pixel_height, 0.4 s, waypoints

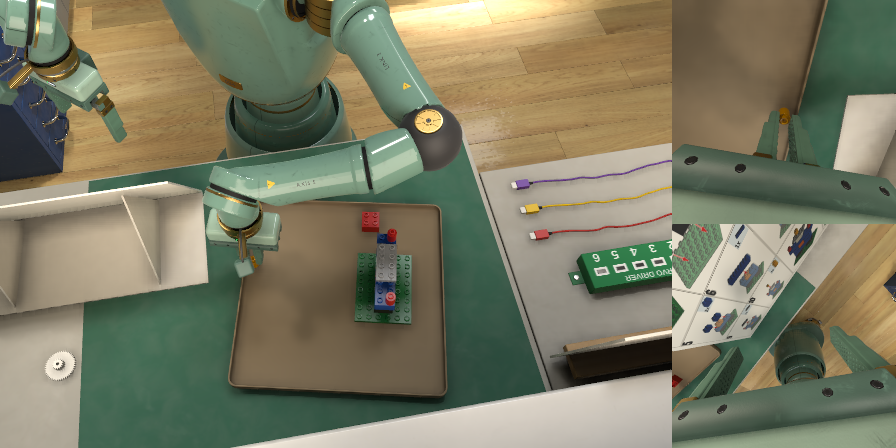R -415 760 619, 0 100 0, -86 0 52, 110. L -169 942 457, -2 100 0, -100 -2 10, 13. Base. Camera 978, -2 88 48, 100 2 0

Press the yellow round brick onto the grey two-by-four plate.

R090118217500500500500 L251256034500500500487 B500500500
